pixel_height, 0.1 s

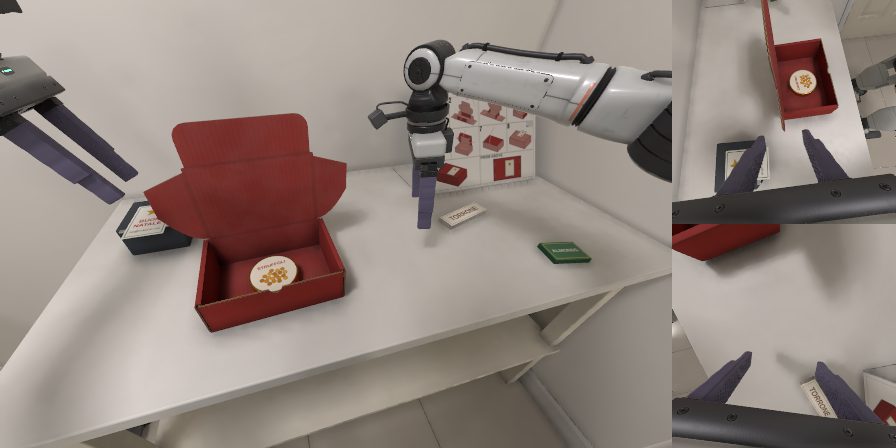R 182 311 445, 15 99 -2, 14 0 99, 105. L -333 193 341, 39 91 12, 30 -1 -95, 60. Base. Head -16 39. Camera 411, 0 63 78, 100 0 0

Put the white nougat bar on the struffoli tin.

R438200091501474492500 L117181218 B500500500
